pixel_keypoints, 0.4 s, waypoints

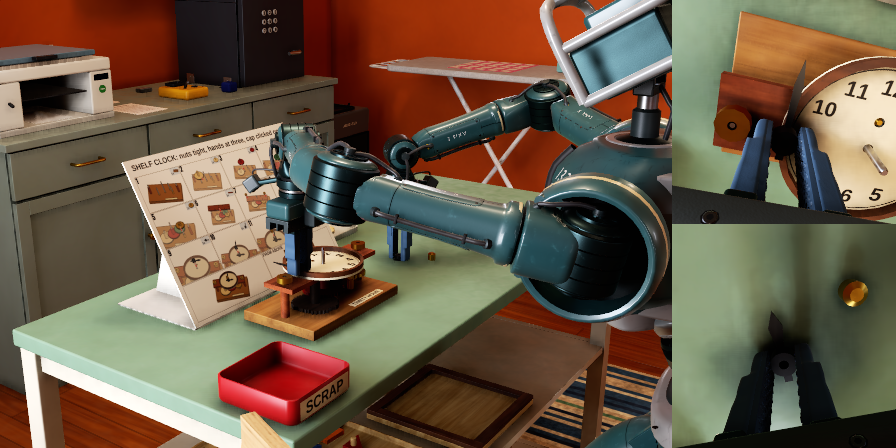R 128 59 1768, 1 95 30, 80 18 -57, 18. L -61 68 1457, 0 95 30, 59 -24 77, 19. Base. Camera 604, 0 -95 -30

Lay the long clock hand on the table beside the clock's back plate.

R563457500551538502573546498 L462460501468560499457568504 B500500500
